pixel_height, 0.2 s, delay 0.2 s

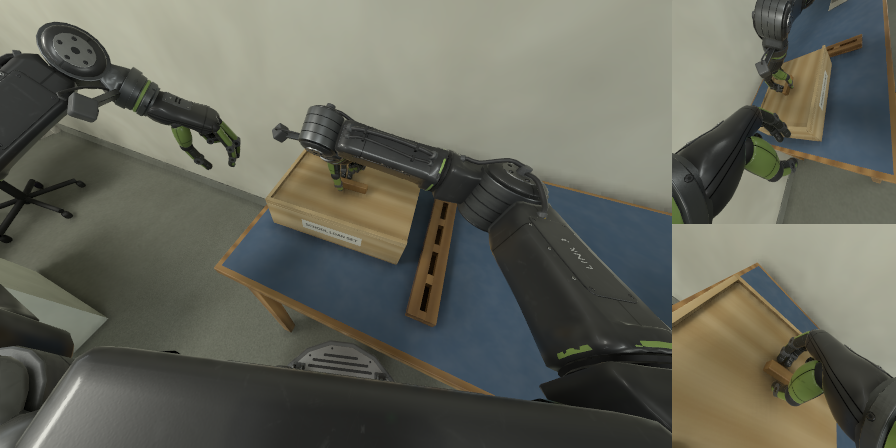R 20 403 434, 8 100 -3, 38 0 93, 31, tips 14 24 124, 24 70 125, 6 70 125, -10 42 63, -21 39 57. L -249 308 389, 6 100 0, -96 6 -26, 34, tips 15 -23 124, 23 -71 125, 6 -71 125, -10 -40 66, -21 -39 60. Base. Camera 519, 0 81 59, 100 0 0

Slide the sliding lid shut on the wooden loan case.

R350170155500500500505t501497500i500502500m500503500r500500502l500500502 L218160211t500500500i500500500m500500500r500500500l500500500 B500500500
